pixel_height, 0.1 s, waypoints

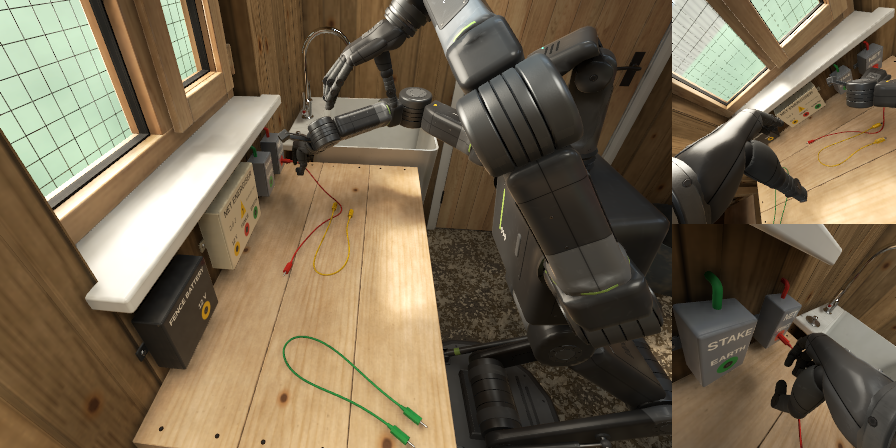R -130 542 972, -27 96 9, -29 -17 94, 13, tips 17 27 107, 17 67 108, 6 43 74, -10 41 65, -22 39 59. L 48 220 653, 0 100 0, 99 0 -10, 96, tips 15 12 123, 21 -106 124, 4 -106 125, -13 -107 122, -28 -104 102. Base. Camera 641, 0 62 79, 100 1 0

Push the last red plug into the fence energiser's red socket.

R291189090490460504501t499500500i500500500m500501499r500499501l500500500 L361100421500500500500 B500500500
